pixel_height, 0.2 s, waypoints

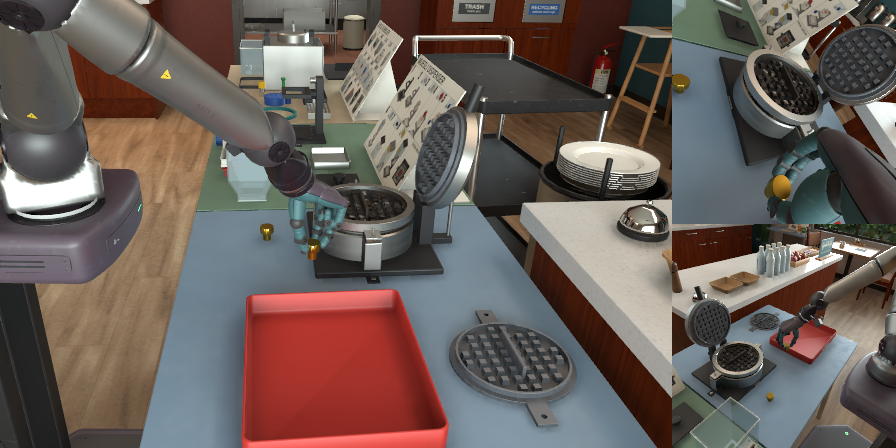R -29 478 916, -1 100 -1, 65 2 76, 19, tips 14 29 124, 24 63 126, 6 64 125, -10 43 56, -22 41 51. Base. Camera 581, 1 44 90, 100 -2 0

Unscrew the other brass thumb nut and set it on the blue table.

R310254078501530499486t503518494i498488496m500492497r500500500l501500500 B500500500
